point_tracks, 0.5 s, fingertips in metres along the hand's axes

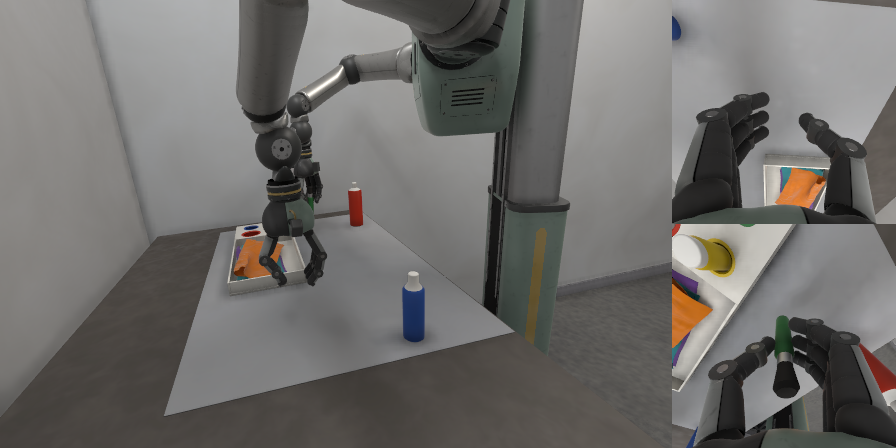R -96 -87 1170, 9 95 30, 51 -31 80, 18, tips 0 -19 145, 23 14 146, 0 16 147, -23 14 146. L -76 95 622, 9 95 30, -97 15 -19, 35, tips 0 27 145, 23 -25 147, 0 -25 147, -23 -25 147. Base. Camera 394, -8 -95 -30
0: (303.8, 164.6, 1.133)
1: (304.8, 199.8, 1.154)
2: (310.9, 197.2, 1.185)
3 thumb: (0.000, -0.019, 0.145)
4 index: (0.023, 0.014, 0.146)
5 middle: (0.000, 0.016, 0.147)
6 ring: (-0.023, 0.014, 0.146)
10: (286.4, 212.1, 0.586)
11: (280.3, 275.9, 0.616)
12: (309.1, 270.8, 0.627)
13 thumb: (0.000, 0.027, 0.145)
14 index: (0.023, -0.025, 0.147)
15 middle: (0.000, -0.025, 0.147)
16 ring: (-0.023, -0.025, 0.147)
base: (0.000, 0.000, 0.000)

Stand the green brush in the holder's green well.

0: (276.6, 166.0, 1.163)
1: (279.8, 199.7, 1.192)
2: (283.8, 198.1, 1.210)
3 thumb: (0.000, -0.017, 0.144)
4 index: (0.023, 0.014, 0.147)
5 middle: (0.000, 0.013, 0.146)
10: (286.4, 212.2, 0.586)
11: (280.1, 276.1, 0.616)
12: (309.2, 270.8, 0.627)
15 middle: (0.000, -0.026, 0.147)
